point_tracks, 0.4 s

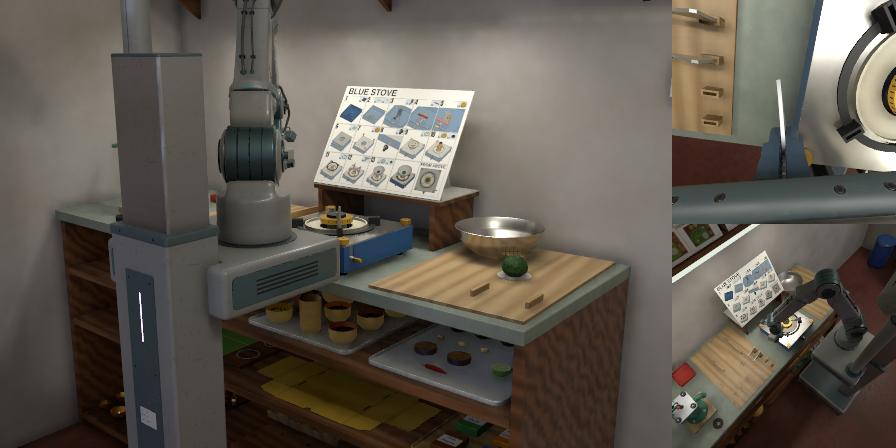R -162 -71 1875, 1 98 21, 90 9 -44, 4. Base. Camera 508, 0 -97 -23
0: (269.5, 147.3, 1.850)
1: (266.7, 194.6, 1.881)
2: (274.8, 195.2, 1.870)
base: (0.000, 0.000, 0.000)

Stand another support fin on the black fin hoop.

0: (289.0, 141.4, 1.801)
1: (288.2, 189.6, 1.838)
2: (290.9, 190.9, 1.820)
